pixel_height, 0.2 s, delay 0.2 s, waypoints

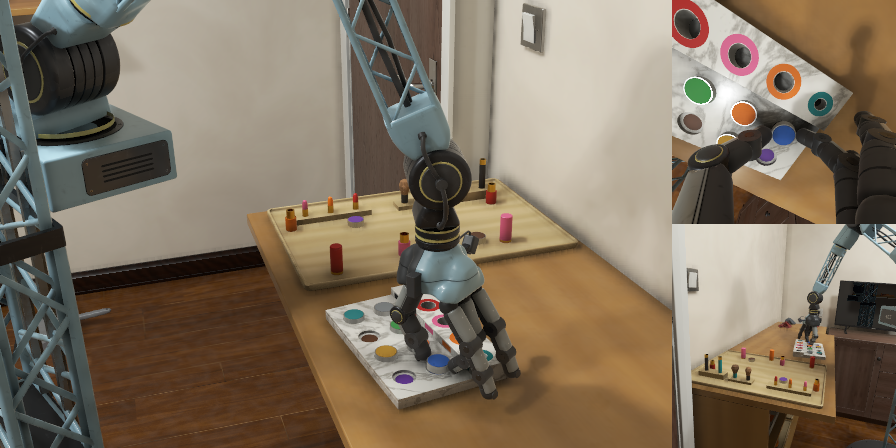R 124 647 987, 2 100 -1, 76 -3 -65, 32, tips 0 -29 175, 30 100 175, 0 26 177, -30 99 175. Camera 690, -2 41 91, 100 4 0

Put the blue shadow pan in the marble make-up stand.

R438352043499498501510t500493501i500500500m500502500r500500500
